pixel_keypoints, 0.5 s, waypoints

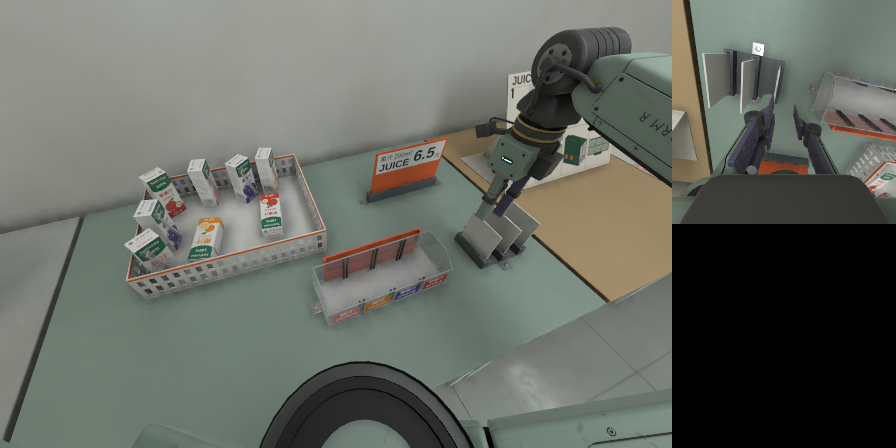R 292 -32 508, 0 67 74, -84 40 -36, 25. Base. Head 15 48. Camera 1323, 0 -67 -74

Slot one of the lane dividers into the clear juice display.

R690400528664475516649483529 B500500500 E500499
